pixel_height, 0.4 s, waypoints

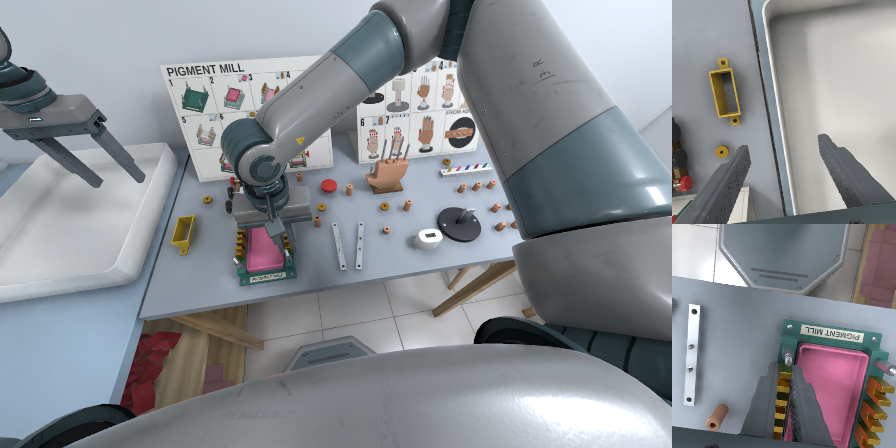R -110 452 255, 0 100 1, -99 0 -17, 14. L -489 352 371, 0 100 1, -99 0 -17, 80. Camera 499, 0 82 57, 100 0 0

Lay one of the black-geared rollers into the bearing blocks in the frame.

R286243055499500500515 L116177147499499500500
